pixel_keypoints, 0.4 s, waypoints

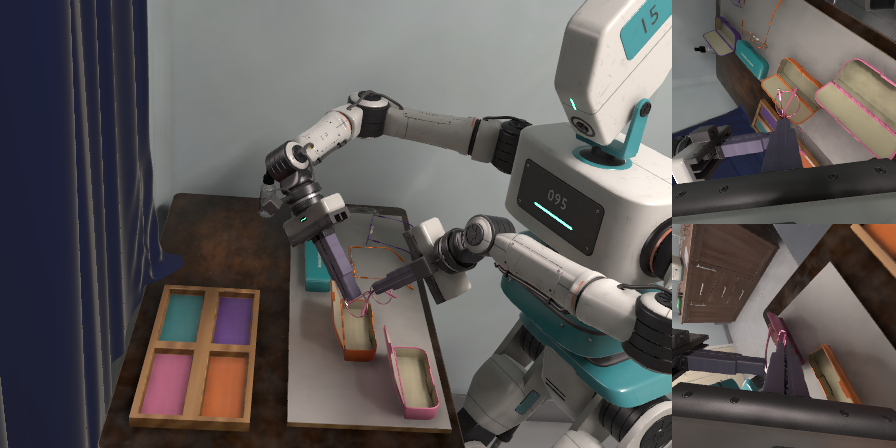R 26 121 1386, 44 90 -7, -58 34 74, 2. L 81 109 1380, -59 35 73, 43 90 -8, 0. Base. Camera 940, 10 -87 -48

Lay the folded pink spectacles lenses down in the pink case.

R484510500517598501511602499 L586563501544607501536582502 B500500500
